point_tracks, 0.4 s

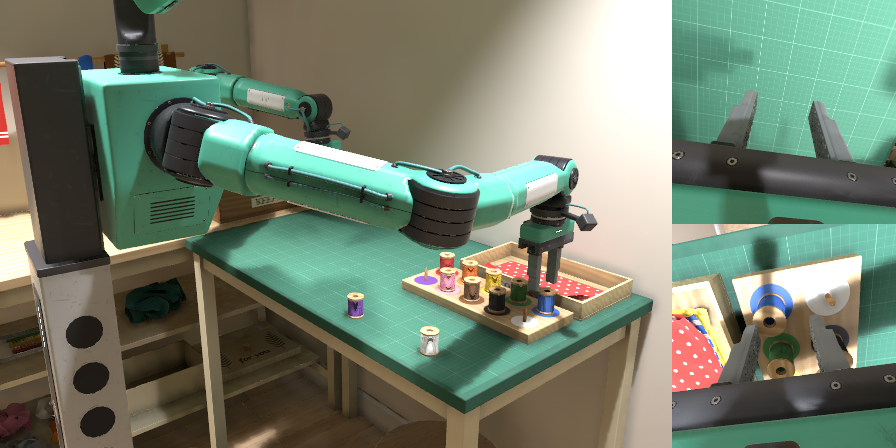R 401 109 1258, 1 95 30, -79 20 -58, 47. L -32 -90 1682, 11 97 20, -79 20 -58, 50. Base. Camera 1395, -2 -95 -31
0: (547.0, 220.3, 1.222)
1: (552.1, 275.1, 1.278)
2: (531.2, 283.7, 1.239)
10: (317.6, 142.0, 1.659)
11: (312.0, 190.6, 1.662)
12: (333.4, 185.9, 1.703)
base: (0.000, 0.000, 0.000)

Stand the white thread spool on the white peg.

0: (517.1, 224.3, 1.192)
1: (523.6, 280.2, 1.248)
2: (501.4, 289.2, 1.209)
10: (317.4, 141.9, 1.658)
11: (311.8, 190.5, 1.661)
12: (333.3, 185.8, 1.702)
